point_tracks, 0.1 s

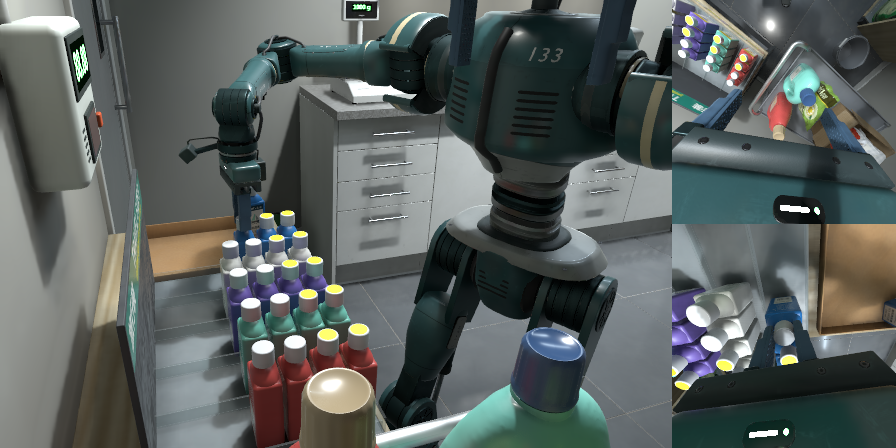R -173 -6 940, -2 91 42, -42 -38 82, 26. L 150 -132 405, -2 91 42, 67 32 -67, 110. Base. Camera 529, 1 -91 -42
0: (237.5, 157.1, 0.890)
1: (245.0, 224.3, 0.921)
2: (238.4, 214.9, 0.959)
10: (552.7, -122.2, 0.354)
11: (607.2, 66.8, 0.362)
12: (455.5, 49.7, 0.448)
base: (0.000, 0.000, 0.000)

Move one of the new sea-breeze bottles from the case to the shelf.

0: (238.3, 158.6, 0.892)
1: (245.1, 224.6, 0.927)
2: (239.8, 217.1, 0.957)
10: (553.4, -122.2, 0.354)
11: (607.8, 67.0, 0.361)
12: (455.9, 49.7, 0.448)
